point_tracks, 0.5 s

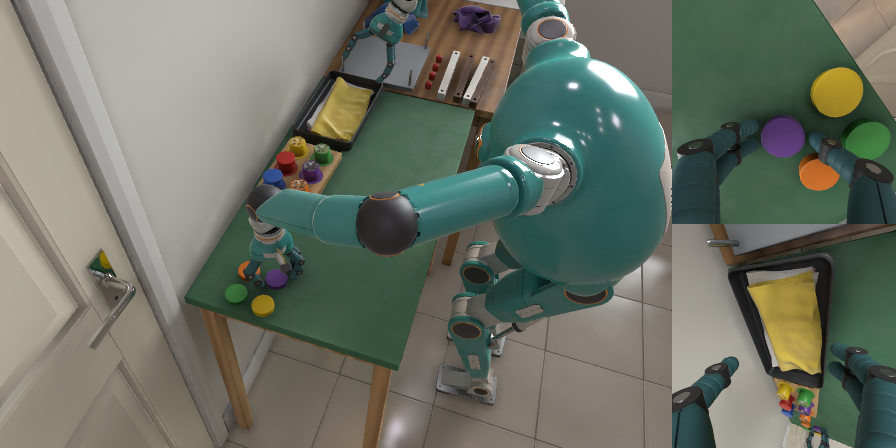R 79 -439 1525, -49 68 54, 82 58 1, 100, tips 0 -59 146, 12 58 147, -12 57 147. L -132 115 1205, 0 65 76, -90 32 -28, 55, tips 0 37 146, 12 -36 147, -12 -36 147. Base. Camera 1009, 1 -65 -76
0: (387.3, 25.9, 1.460)
1: (346.0, 51.4, 1.524)
2: (381.4, 76.5, 1.526)
3: (0.000, -0.059, 0.146)
4: (0.012, 0.058, 0.147)
5: (-0.012, 0.057, 0.147)
10: (269.9, 241.1, 1.114)
11: (258.4, 281.8, 1.194)
12: (290.7, 269.7, 1.216)
13: (0.000, 0.037, 0.146)
14: (0.012, -0.036, 0.147)
15: (-0.012, -0.036, 0.147)
base: (0.000, 0.000, 0.000)

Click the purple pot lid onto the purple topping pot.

0: (387.3, 25.8, 1.460)
1: (346.0, 51.3, 1.524)
2: (381.4, 76.4, 1.525)
5: (-0.012, 0.058, 0.147)
10: (269.9, 241.1, 1.114)
11: (264.5, 279.6, 1.198)
12: (284.8, 272.0, 1.212)
13: (0.000, 0.025, 0.146)
14: (0.012, -0.025, 0.147)
15: (-0.012, -0.026, 0.147)
